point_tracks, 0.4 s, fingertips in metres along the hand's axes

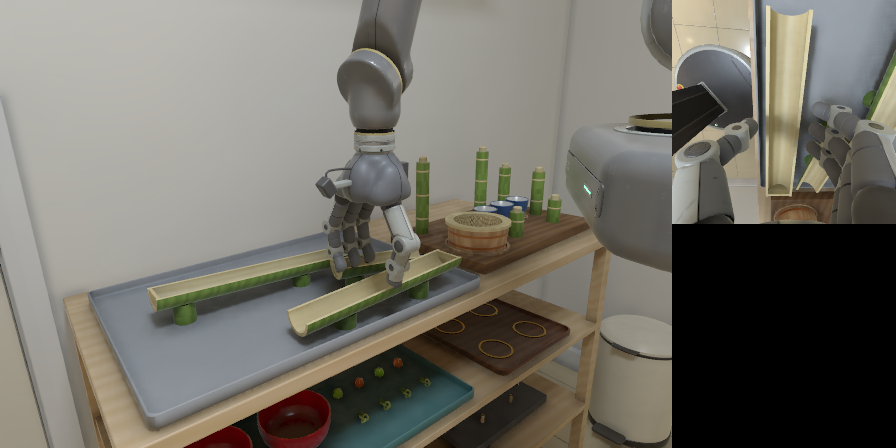R 58 61 705, 2 95 32, -60 -25 76, 69, tips 0 -48 176, 30 45 178, 0 45 178, -30 44 178. Base. Camera 355, -4 -96 -29
0: (373.0, 187.2, 0.667)
1: (392.1, 271.0, 0.671)
2: (354.3, 253.2, 0.739)
3 thumb: (0.000, -0.048, 0.176)
4 index: (0.030, 0.045, 0.178)
5 middle: (0.000, 0.045, 0.178)
6 ring: (-0.030, 0.044, 0.178)
base: (0.000, 0.000, 0.000)

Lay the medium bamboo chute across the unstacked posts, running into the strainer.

0: (372.3, 208.2, 0.677)
1: (391.0, 290.6, 0.681)
2: (354.0, 271.4, 0.749)
6 ring: (-0.030, 0.045, 0.178)
